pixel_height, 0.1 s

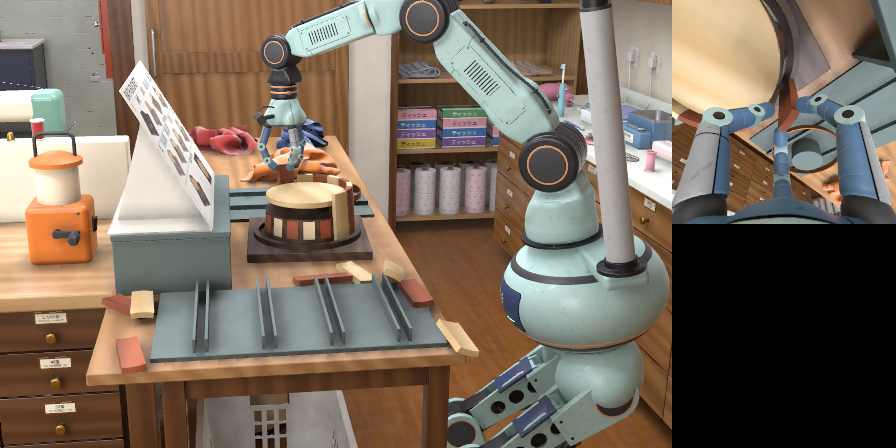R -112 478 1971, 2 100 -4, -44 4 90, 32, tips 0 -20 143, 24 10 145, -24 9 145. Base. Camera 633, 0 30 95, 100 0 0

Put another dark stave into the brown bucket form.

R287164154501500501485t500499500i489498496m511498496 B500500500
